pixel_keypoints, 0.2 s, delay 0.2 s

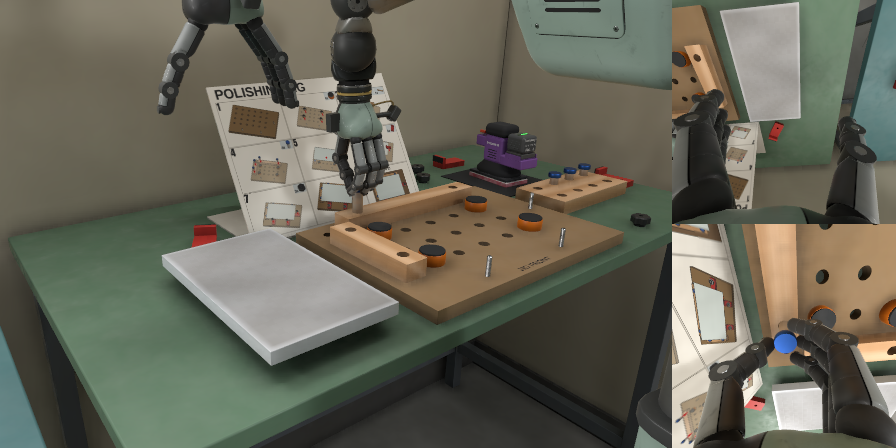R 37 -74 1028, 4 94 35, 60 26 -76, 23, tips 0 -20 146, 23 13 146, 0 21 148, -23 13 146. L -132 -155 698, 0 94 35, -89 16 -44, 126, tips 0 76 145, 23 -74 147, 0 -74 147, -23 -74 147. Base. Camera 405, 0 -93 -36

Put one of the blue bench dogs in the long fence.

R518347504514443498524448510t500507498i500499500m500490497r500499500 L386153500 B500500500
